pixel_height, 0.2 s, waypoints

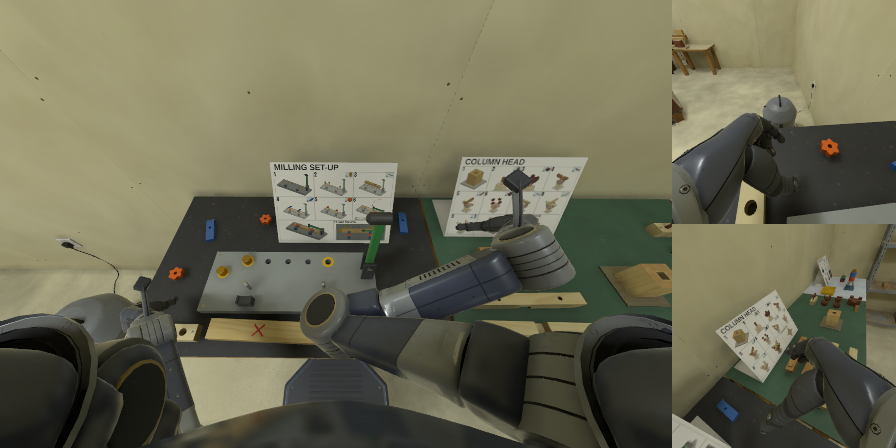R 340 413 296, -11 77 63, 98 0 17, 96, tips 15 -12 123, 21 106 124, 4 106 125, -13 107 122, -28 104 102. L -495 641 186, -12 80 59, 98 0 19, 37, tips 16 -11 124, 15 -82 125, 6 -44 74, -10 -40 66, -21 -39 60. Base. Head 0 54. Camera 716, 0 81 58, 100 0 0

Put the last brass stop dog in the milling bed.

R485223302 L138315071501486500501t500501500i500500500m500500499l500500499 B500500500
